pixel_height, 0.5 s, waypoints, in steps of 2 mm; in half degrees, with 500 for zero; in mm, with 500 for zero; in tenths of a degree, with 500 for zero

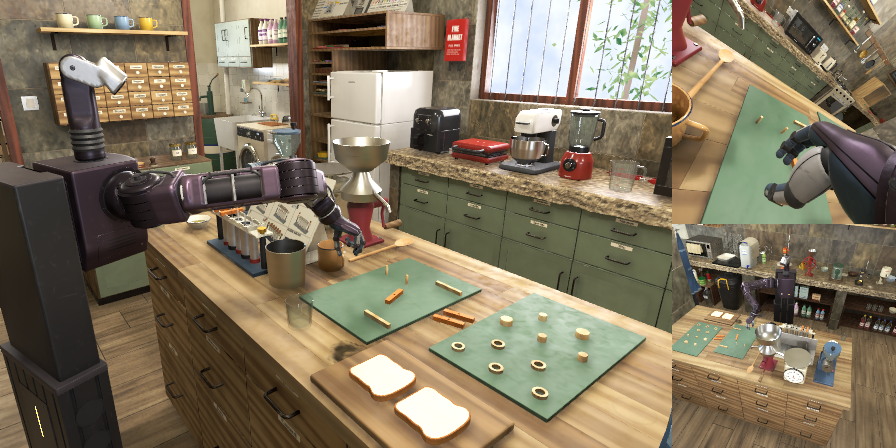R 30 511 1224, 0 100 0, 98 0 20, 32, tips 12 17 105, 20 62 106, 6 61 106, -8 34 56, -18 32 50. Base. Camera 1537, 0 33 94, 100 1 0

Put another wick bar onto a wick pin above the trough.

R393279484500564499501t500501500i500500500m500500500r500500499l500500500 B500500500
